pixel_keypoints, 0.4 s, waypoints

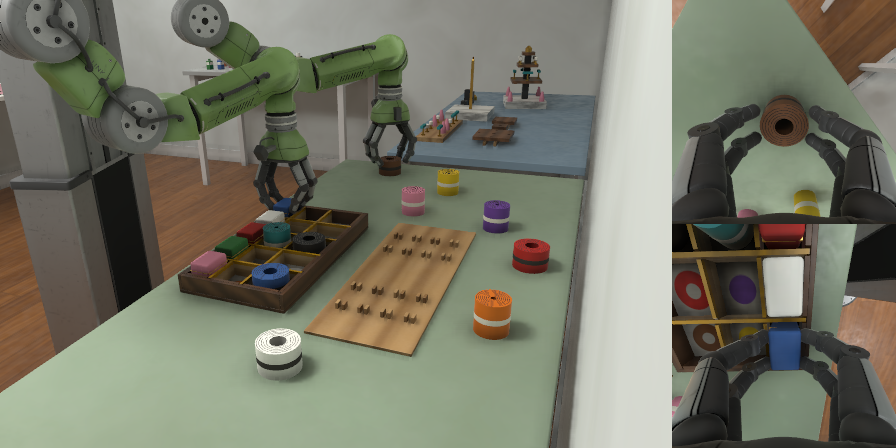R -97 -43 1143, 4 93 38, -91 -12 39, 30, tips 18 -22 146, 18 24 147, -18 24 146, -18 -22 146. L 137 -168 1456, 3 93 38, 93 -17 32, 54, tips 19 35 147, 18 -35 147, -18 -35 147, -18 35 147. Base. Camera 439, -3 -93 -38

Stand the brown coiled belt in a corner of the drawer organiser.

R446381501459471503443468498t500507498i500489496m500490497r500509497 L553331500563398499540403501t500495500i500505500m500505500r500495500
